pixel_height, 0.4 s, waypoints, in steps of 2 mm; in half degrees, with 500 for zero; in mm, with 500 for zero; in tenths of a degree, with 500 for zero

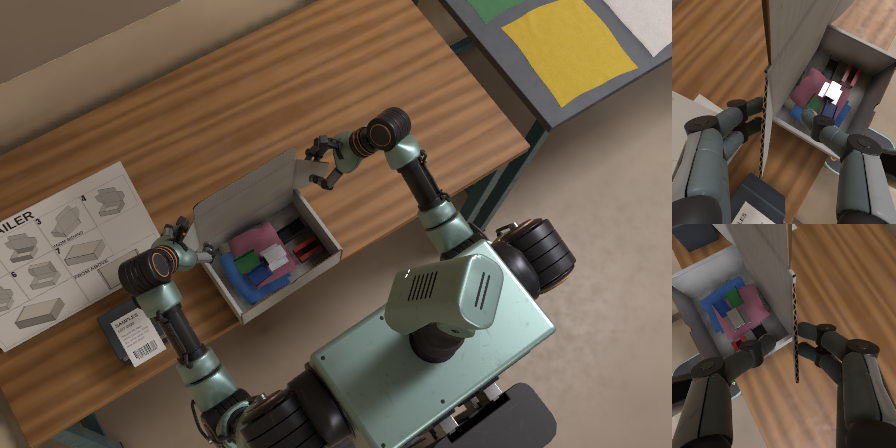R 37 1452 710, -62 79 -3, -10 -4 99, 20, tips 0 -17 142, 12 20 145, -12 20 144. L -208 1453 541, 25 79 56, 90 3 -44, 35, tips 0 26 145, 12 -26 146, -12 -27 146. Base. Camera 2476, 6 93 37, 100 -6 0

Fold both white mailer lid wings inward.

R314158511506493501519t500488503i500507502m500507502 L181244511503499506503t500502500i500499501m500500500 B500500500
